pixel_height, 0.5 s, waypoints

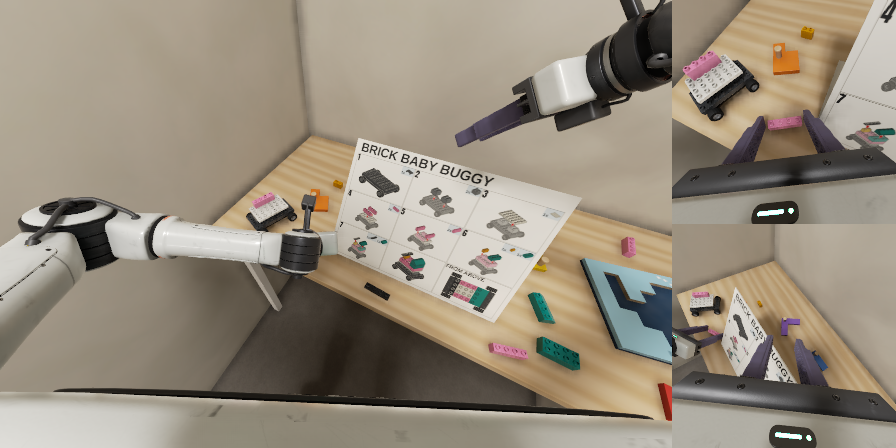R 249 212 377, -25 77 59, 92 0 39, 40. L -67 506 358, -4 77 64, 100 0 6, 71. Base. Head 2 51. Camera 537, 0 78 63, 100 0 0

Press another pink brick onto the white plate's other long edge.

L311238023500500499460 B500500500
